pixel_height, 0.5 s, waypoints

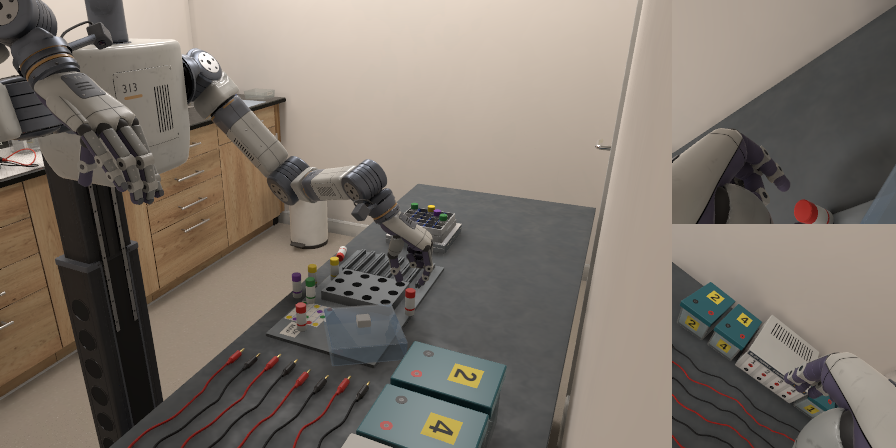R -276 210 652, 0 100 0, 89 0 -45, 96, tips 15 -12 123, 21 106 124, 4 106 125, -13 107 122, -28 104 102. L 147 536 1004, 0 100 0, -96 0 29, 18, tips 15 -24 124, 15 -70 125, 7 -43 74, -10 -40 66, -22 -39 59. Base. Camera 632, -1 38 92, 100 1 0

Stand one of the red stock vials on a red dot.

L410288068500501500491t500493500i500506500m499500500r500500500l500500500 B500500500
